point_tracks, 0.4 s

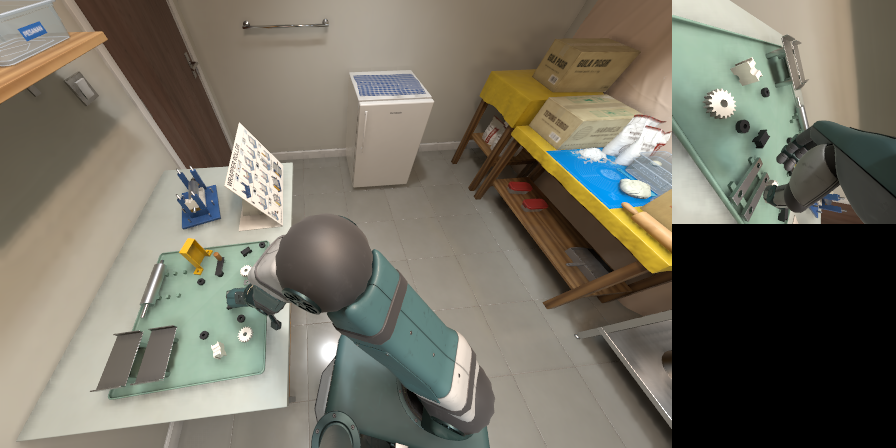R -281 221 723, -8 9 99, -99 12 -9, 34, tips 15 23 124, 21 71 126, 4 71 125. Base. Camera 803, 0 -60 -80
0: (234.6, 301.2, 0.604)
1: (256.6, 290.3, 0.726)
2: (239.6, 292.8, 0.721)
3: (0.015, 0.023, 0.124)
4: (0.021, 0.071, 0.126)
5: (0.004, 0.071, 0.125)
base: (0.000, 0.000, 0.000)

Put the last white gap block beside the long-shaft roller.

0: (234.8, 300.7, 0.605)
1: (256.7, 290.0, 0.726)
2: (239.7, 292.5, 0.721)
3: (0.015, 0.022, 0.124)
base: (-0.004, 0.000, 0.060)
